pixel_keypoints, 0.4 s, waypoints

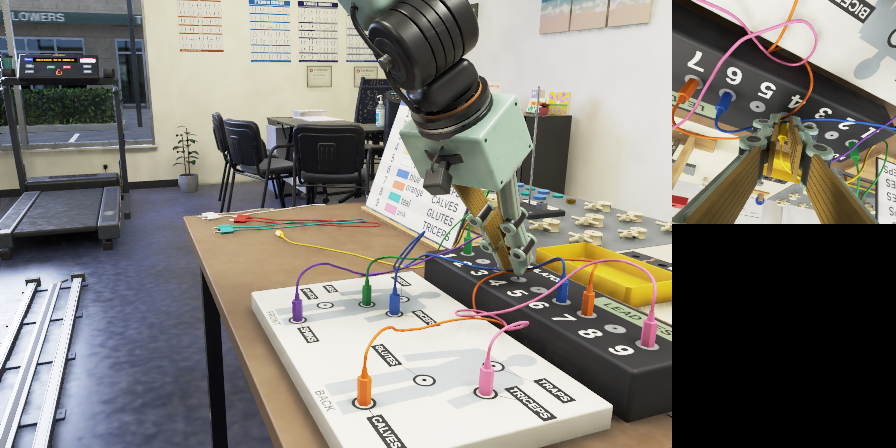R 241 41 771, 45 70 56, -64 -19 74, 12. Base. Camera 1117, 0 -97 -25

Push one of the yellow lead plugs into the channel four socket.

R647466505678562511665557499 B500500500
